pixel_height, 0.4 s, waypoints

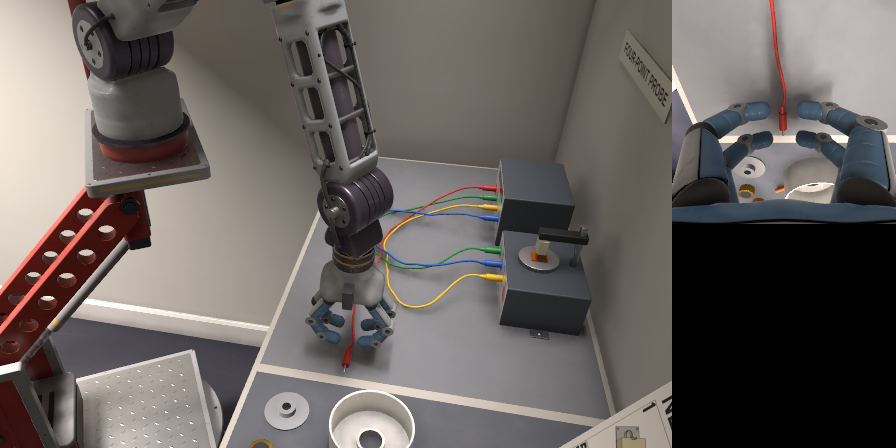R 29 639 625, 0 100 0, 98 0 -18, 25, tips 19 -21 131, 18 20 130, -18 21 131, -18 -20 131. Base. Camera 675, 0 56 83, 100 -1 0

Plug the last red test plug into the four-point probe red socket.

R349354000500501500500t500500500i500500500m500500500r500500500 B500500500
